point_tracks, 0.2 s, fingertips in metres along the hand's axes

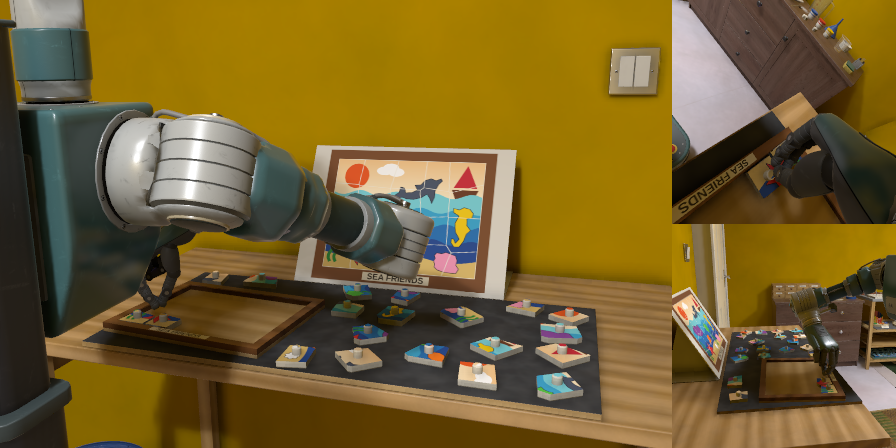R -292 125 1116, 2 97 23, -100 3 -3, 0, tips 15 42 123, 23 51 125, 6 51 124, -10 43 56, -22 42 51. Base. Camera 432, -2 -97 -23
0: (151.8, 228.0, 1.088)
1: (163.7, 298.7, 1.116)
2: (151.4, 299.1, 1.115)
3 thumb: (0.015, 0.042, 0.123)
4 index: (0.023, 0.051, 0.125)
5 middle: (0.006, 0.051, 0.124)
6 ring: (-0.010, 0.043, 0.056)
7 little: (-0.022, 0.042, 0.051)
base: (0.000, 0.000, 0.000)

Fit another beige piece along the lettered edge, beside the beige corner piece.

0: (153.0, 226.8, 1.089)
1: (164.7, 297.6, 1.116)
2: (152.6, 297.8, 1.116)
3 thumb: (0.016, 0.042, 0.122)
4 index: (0.023, 0.053, 0.124)
5 middle: (0.006, 0.052, 0.124)
6 ring: (-0.010, 0.042, 0.058)
7 little: (-0.022, 0.041, 0.052)
